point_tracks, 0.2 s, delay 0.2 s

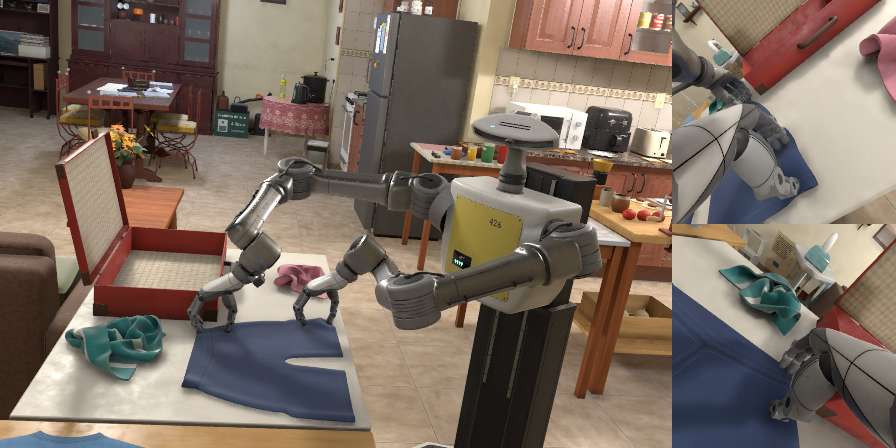R -309 259 1611, -11 95 29, -99 -8 -14, 51, tips 13 16 134, 24 84 135, 6 83 135, -11 84 131. L -54 254 1727, -12 95 29, 99 8 13, 53, tips 13 -15 134, 25 -85 135, 7 -84 135, -11 -84 131. Base. Camera 762, 11 -95 -29
0: (215.0, 282.2, 1.577)
1: (226.3, 327.1, 1.616)
2: (197.7, 325.5, 1.606)
3: (0.013, 0.016, 0.134)
4: (0.024, 0.084, 0.135)
5: (0.006, 0.083, 0.135)
6: (-0.011, 0.084, 0.131)
10: (319.7, 276.1, 1.693)
11: (328.3, 318.2, 1.732)
12: (301.3, 316.6, 1.722)
13: (0.013, -0.015, 0.134)
14: (0.025, -0.085, 0.135)
15: (0.007, -0.084, 0.135)
16: (-0.011, -0.084, 0.131)
base: (0.000, 0.000, 0.000)

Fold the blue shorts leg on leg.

0: (214.5, 283.2, 1.577)
1: (219.2, 327.7, 1.615)
2: (204.5, 326.9, 1.610)
3: (0.016, 0.044, 0.129)
4: (0.024, 0.069, 0.133)
5: (0.006, 0.076, 0.134)
6: (-0.011, 0.077, 0.131)
10: (319.4, 277.1, 1.693)
11: (320.3, 318.7, 1.730)
12: (309.2, 318.1, 1.726)
13: (0.016, -0.050, 0.126)
14: (0.024, -0.066, 0.132)
15: (0.007, -0.074, 0.133)
16: (-0.011, -0.078, 0.131)
